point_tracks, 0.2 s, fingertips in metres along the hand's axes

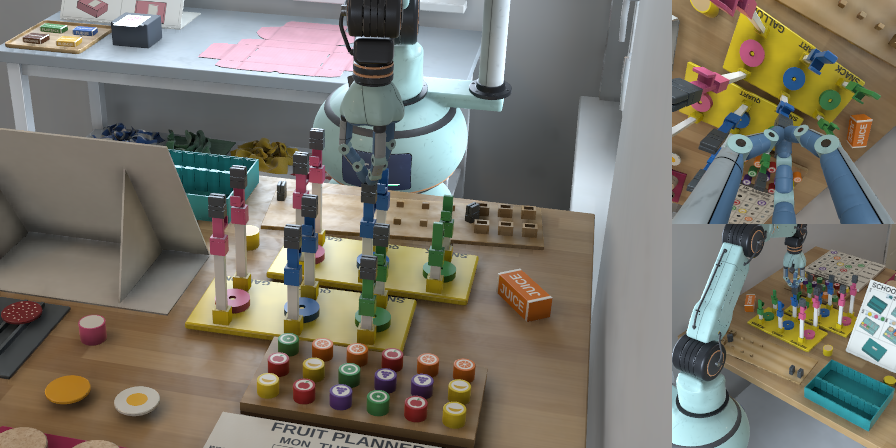R 52 -77 1574, -1 89 45, 97 12 -21, 0, tips 0 -7 147, 6 4 147, -6 4 147. Base. Camera 862, 1 -89 -46
0: (371.4, 98.1, 1.521)
1: (362.8, 172.0, 1.576)
2: (375.6, 173.4, 1.572)
3 thumb: (0.000, -0.007, 0.147)
4 index: (0.006, 0.004, 0.147)
5 middle: (-0.006, 0.004, 0.147)
base: (0.000, 0.000, 0.000)

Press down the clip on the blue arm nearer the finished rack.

0: (370.8, 109.0, 1.526)
1: (361.5, 181.7, 1.584)
2: (375.8, 183.4, 1.579)
3 thumb: (0.000, 0.006, 0.140)
4 index: (-0.009, -0.005, 0.137)
5 middle: (0.010, -0.005, 0.137)
